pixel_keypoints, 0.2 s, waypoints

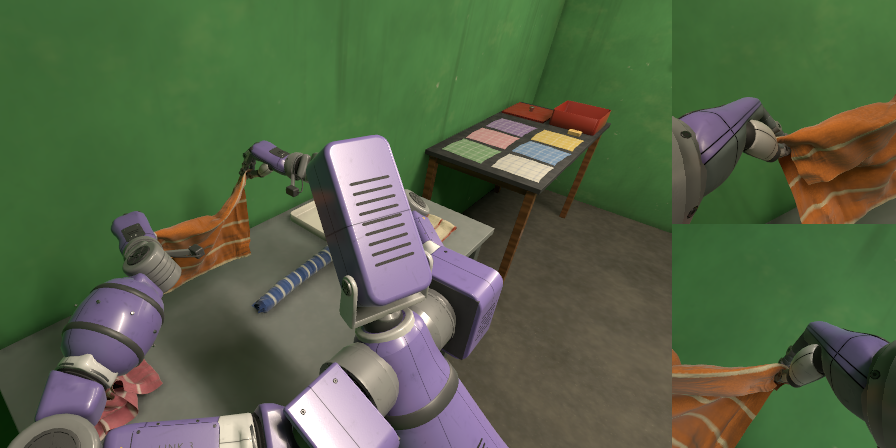R -228 -131 1007, -67 35 66, -57 -81 -15, 0, tips 15 40 125, 21 51 126, 4 49 125, -12 47 122. L -415 33 852, -36 28 89, 49 87 -8, 0, tips 13 -46 123, 21 -52 126, 2 -47 124, -12 -47 122. Base. Camera 1702, 5 -83 -56

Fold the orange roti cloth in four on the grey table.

R439394519417431519412423520t504536482i497479490m501491495r500500500 L305480490305512486301498486t506470484i498523490m502507496r500499500 B500500500
